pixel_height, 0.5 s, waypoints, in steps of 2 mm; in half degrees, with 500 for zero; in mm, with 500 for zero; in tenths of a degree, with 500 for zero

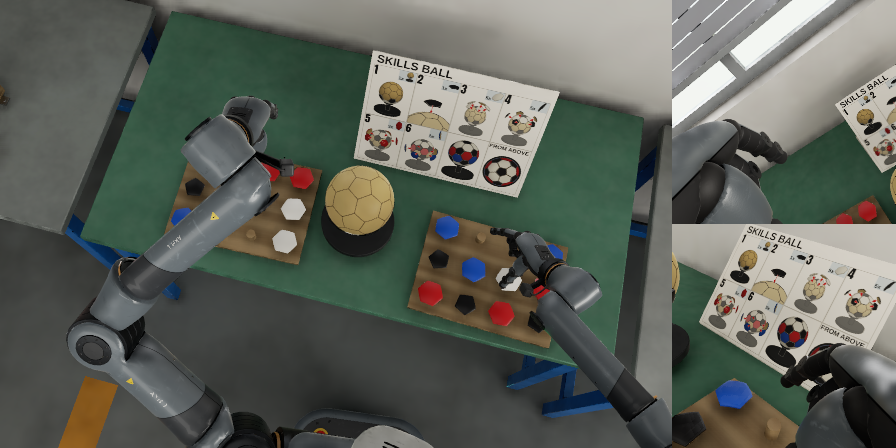R 365 1412 410, -41 91 6, -2 -8 100, 71, tips 17 -13 122, 29 105 124, 6 44 75, -13 40 67. L -122 971 470, 0 100 0, -13 0 -99, 71, tips 17 13 122, 29 -105 124, 6 -44 75, -13 -40 67. Base. Camera 2334, 0 95 33, 100 0 0

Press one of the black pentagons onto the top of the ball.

R503262455492505501499t500500500i500500500m500500500r500500500 L259143681500500500501t500500500i500500500m500500500r500500500 B500500500
